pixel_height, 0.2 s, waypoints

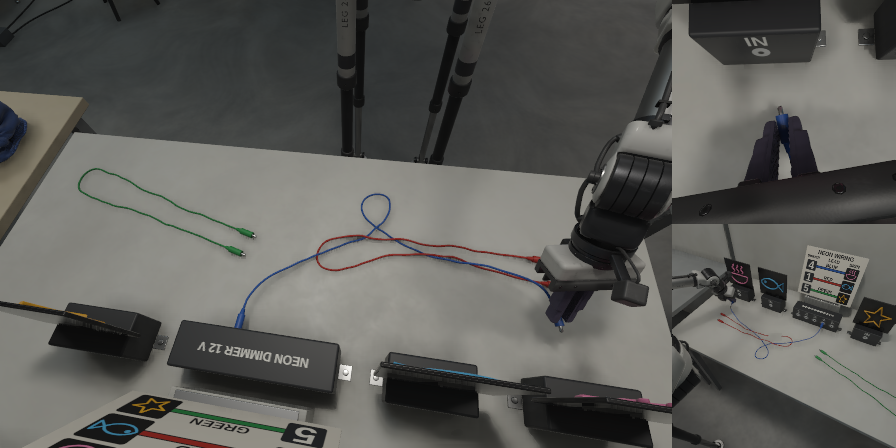R 320 548 119, -4 89 -45, -100 -6 -4, 11. Base. Camera 626, -5 89 46, 100 5 0

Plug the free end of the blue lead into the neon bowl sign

R572336052499520494489 B500500500
